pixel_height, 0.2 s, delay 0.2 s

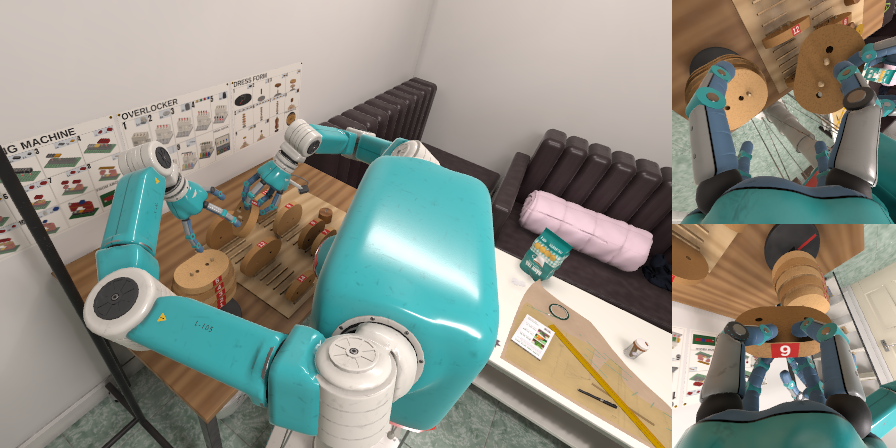R -135 582 717, -52 79 -32, -34 -54 -77, 27, tips 0 -18 121, 20 0 123, 0 21 122, -21 0 122. L -217 575 634, 38 87 30, 15 -38 91, 125, tips 0 69 123, 69 0 123, 0 -69 123, -69 0 123. Base. Camera 917, 9 65 76, 99 -13 0

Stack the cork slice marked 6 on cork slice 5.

R243209332497474522485t500529479i457500460m500457462r543500462 L212215354502476487499t500500500i500500500m500500500r500500500 B500500500
